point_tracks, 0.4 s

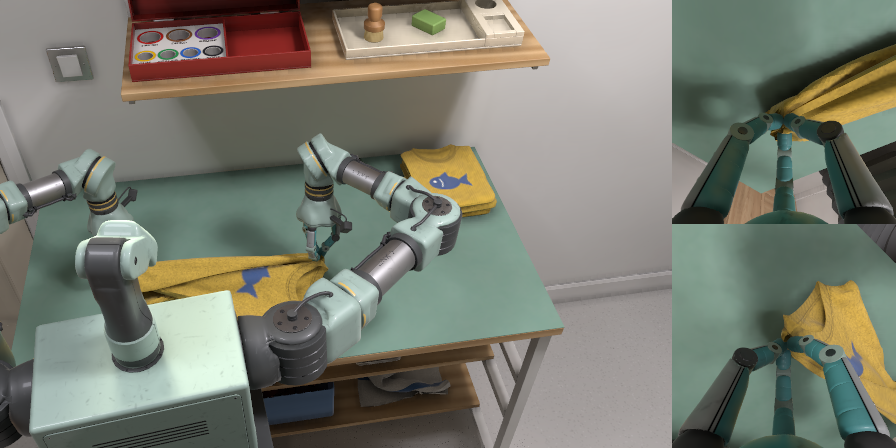R -38 61 1512, -2 82 57, -99 8 -14, 0, tips 0 -4 147, 10 7 147, -6 3 145. L -471 78 1524, 6 76 64, 98 -15 9, 4, tips 0 8 147, 6 -5 147, -12 -6 144. Base. Camera 1993, 1 -71 -70
0: (318.0, 205.0, 1.443)
1: (322.2, 250.5, 1.513)
2: (313.2, 251.2, 1.510)
3: (0.000, -0.004, 0.147)
4: (0.010, 0.007, 0.147)
5: (-0.006, 0.003, 0.145)
10: (107.5, 216.6, 1.447)
11: (127.7, 257.5, 1.525)
12: (116.9, 259.2, 1.523)
13: (0.000, 0.008, 0.147)
14: (0.006, -0.005, 0.147)
15: (-0.012, -0.006, 0.144)
base: (0.000, 0.000, 0.000)

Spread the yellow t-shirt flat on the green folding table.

0: (316.3, 201.2, 1.469)
1: (327.8, 245.3, 1.542)
2: (304.4, 247.2, 1.534)
3: (0.000, 0.023, 0.128)
4: (-0.022, -0.013, 0.120)
5: (0.021, -0.012, 0.122)
10: (110.7, 217.6, 1.485)
11: (134.9, 256.6, 1.564)
12: (114.9, 259.7, 1.560)
13: (0.000, -0.017, 0.130)
14: (-0.026, 0.015, 0.119)
15: (0.014, 0.008, 0.125)
